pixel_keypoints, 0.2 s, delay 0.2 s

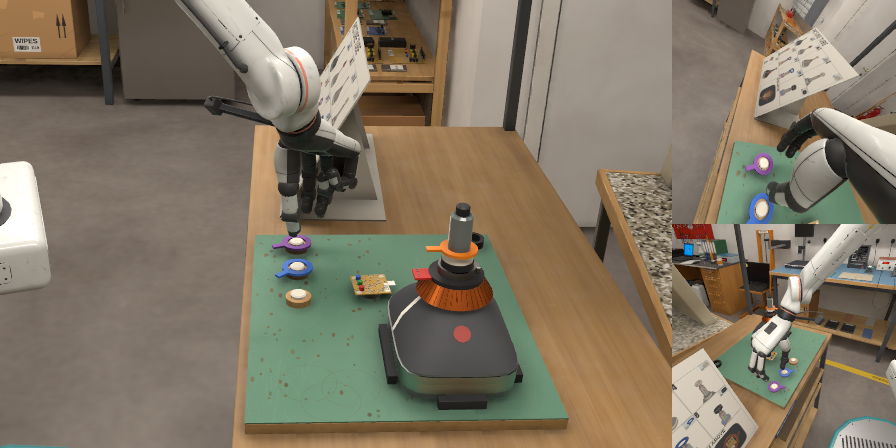R -51 -17 1381, -4 89 45, 37 -41 83, 56, tips 21 28 177, 33 105 178, 9 105 178, -14 57 94, -30 55 84. Base. Camera 720, 3 -89 -46

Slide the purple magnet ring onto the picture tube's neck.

R460401523449518522469487523i500500500m500500500r500500500l500500499
